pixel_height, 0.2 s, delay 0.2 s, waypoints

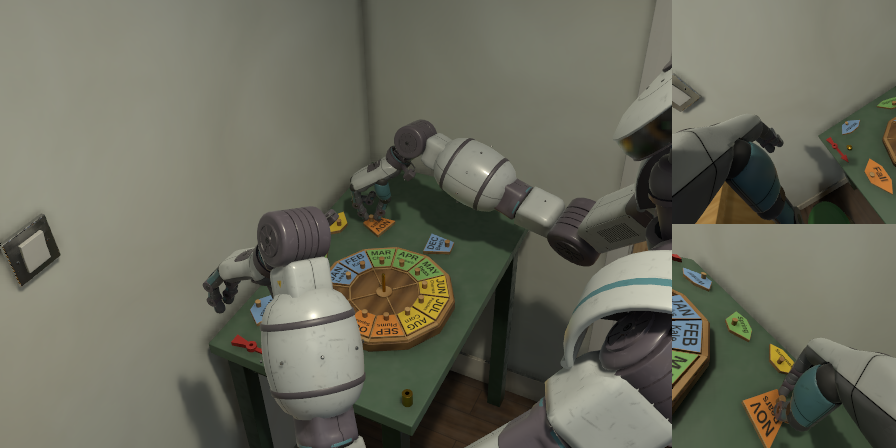R 0 1176 1529, 0 100 0, -98 0 22, 1, tips 22 42 153, 24 72 155, 9 54 92. L -202 890 905, 0 100 0, 87 0 -50, 119, tips 21 14 152, 30 -130 154, 6 -130 154. Base. Camera 1205, -5 62 79, 100 8 0

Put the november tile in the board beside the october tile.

R370211040500500500499t501506498i501494498m500500493 L257311314 B500500500
